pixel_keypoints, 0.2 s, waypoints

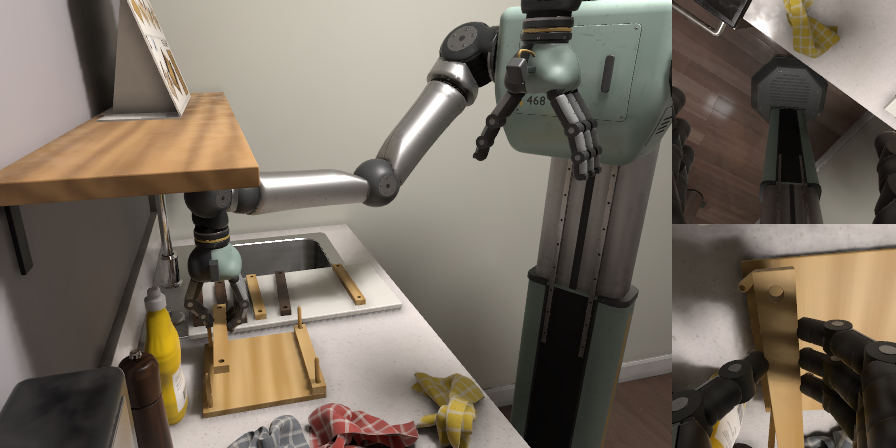R -212 172 886, 1 95 33, 97 -9 22, 18, tips 0 -19 144, 23 16 146, 0 16 146, -23 16 146. L 267 -92 664, 1 94 33, -70 -23 67, 126, tips 0 76 145, 23 -74 147, 0 -74 147, -23 -74 147. Base. Camera 1465, -1 -94 -33

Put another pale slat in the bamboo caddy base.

R376548499375640501388638498t500526487i500486495m500486495r500486495 L704261500645389500749410500 B500500500
